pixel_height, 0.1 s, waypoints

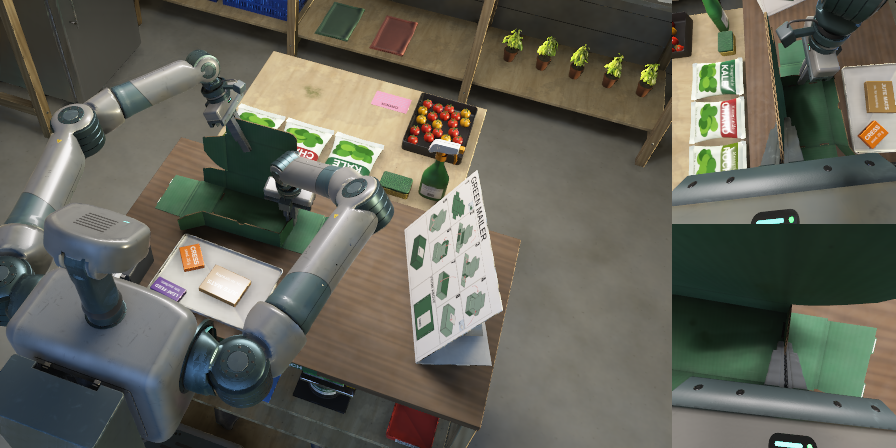R -22 1499 1207, 5 99 16, 96 0 -28, 2. L -151 1330 1322, 40 90 -13, -29 -1 -96, 2. Base. Camera 1529, 5 78 62, 100 -7 0

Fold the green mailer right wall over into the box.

R292226000498501502498 L247149185497500500498 B500500500
